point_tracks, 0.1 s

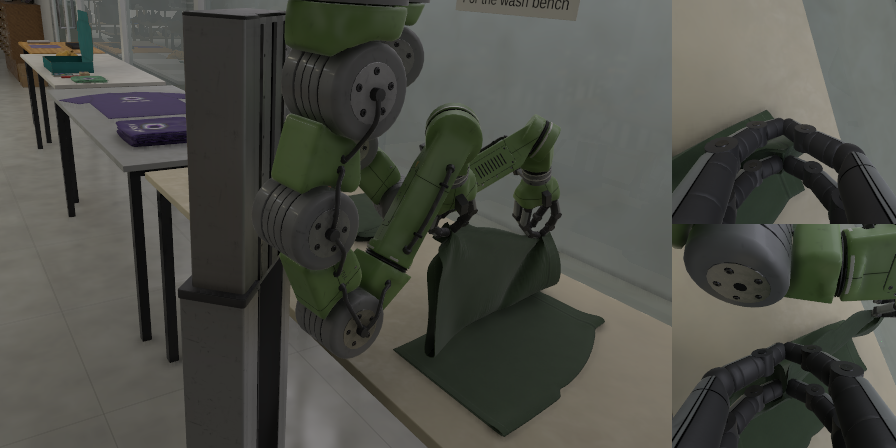R 199 -5 1059, 11 50 86, 91 -40 11, 0, tips 18 -4 146, 18 5 147, -18 8 145, -18 -8 145. L 460 9 1335, 21 73 65, 94 -34 8, 0, tips 18 4 147, 18 -5 147, -18 -8 145, -18 7 144. Base. Camera 1459, 6 -92 -38
0: (447.3, 184.0, 0.956)
1: (439.0, 222.7, 1.058)
2: (448.7, 218.3, 1.060)
3: (0.018, -0.004, 0.146)
4: (0.018, 0.005, 0.147)
5: (-0.018, 0.008, 0.145)
6: (-0.018, -0.008, 0.145)
10: (535.3, 187.0, 1.256)
11: (538.6, 225.4, 1.335)
12: (530.7, 228.4, 1.334)
13: (0.018, 0.004, 0.147)
14: (0.018, -0.005, 0.147)
15: (-0.018, -0.008, 0.145)
16: (-0.018, 0.007, 0.144)
base: (0.000, 0.000, 0.000)

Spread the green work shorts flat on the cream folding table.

0: (446.6, 183.8, 0.955)
1: (438.4, 222.6, 1.057)
2: (448.2, 218.2, 1.059)
3: (0.018, 0.030, 0.122)
4: (0.018, -0.041, 0.107)
5: (-0.018, -0.035, 0.112)
6: (-0.018, 0.034, 0.112)
10: (535.0, 186.8, 1.256)
11: (538.4, 225.2, 1.335)
12: (530.5, 228.2, 1.333)
13: (0.018, -0.030, 0.122)
14: (0.018, 0.042, 0.107)
15: (-0.018, 0.035, 0.112)
16: (-0.018, -0.034, 0.113)
base: (-0.006, 0.006, 0.000)
